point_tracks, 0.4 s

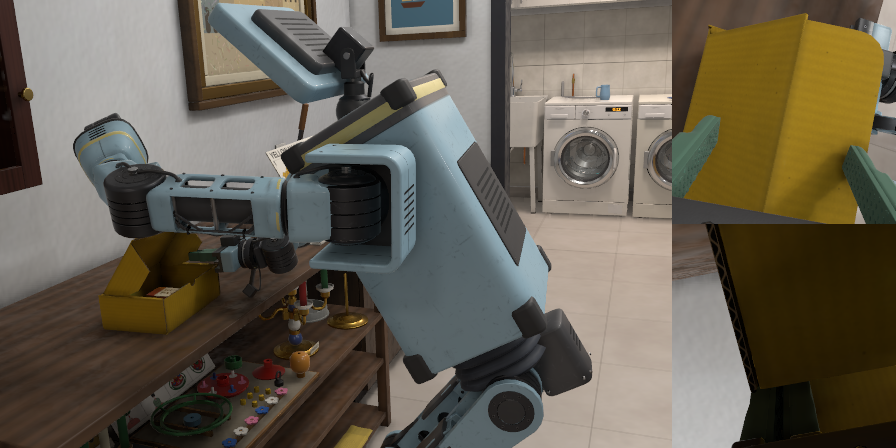R -322 72 1600, -95 4 31, -28 28 -92, 2. L -375 -12 1474, 32 77 56, 93 -14 -34, 92. Base. Camera 1344, -5 -97 -25
0: (242.1, 253.0, 1.563)
1: (196.7, 253.0, 1.610)
2: (192.2, 256.1, 1.590)
10: (129.7, 171.2, 1.407)
11: (179.8, 213.5, 1.455)
12: (135.3, 220.9, 1.493)
base: (0.000, 0.000, 0.000)

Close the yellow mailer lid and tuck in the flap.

0: (241.3, 252.4, 1.562)
1: (196.0, 252.9, 1.610)
2: (191.8, 255.9, 1.591)
10: (128.2, 193.1, 1.420)
11: (177.6, 234.5, 1.468)
12: (133.7, 241.1, 1.506)
